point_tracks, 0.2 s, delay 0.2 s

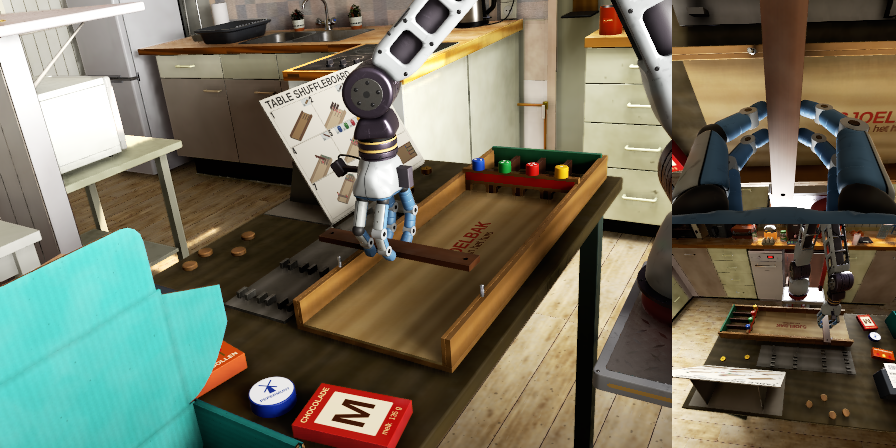R 84 32 1044, 13 91 39, 57 -39 73, 30, tips 18 -23 146, 18 23 146, -18 22 146, -18 -24 146. Base. Camera 543, -12 -91 -39
0: (379.7, 172.3, 0.998)
1: (379.0, 249.4, 1.026)
2: (395.0, 236.4, 1.063)
3: (0.018, -0.023, 0.146)
4: (0.018, 0.023, 0.146)
5: (-0.018, 0.022, 0.146)
6: (-0.018, -0.024, 0.146)
base: (0.000, 0.000, 0.000)

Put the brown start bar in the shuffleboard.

0: (387.2, 180.8, 0.967)
1: (389.0, 258.0, 1.000)
2: (399.9, 248.2, 1.027)
3: (0.018, -0.009, 0.141)
4: (0.018, 0.004, 0.139)
5: (-0.018, 0.003, 0.139)
6: (-0.018, -0.005, 0.140)
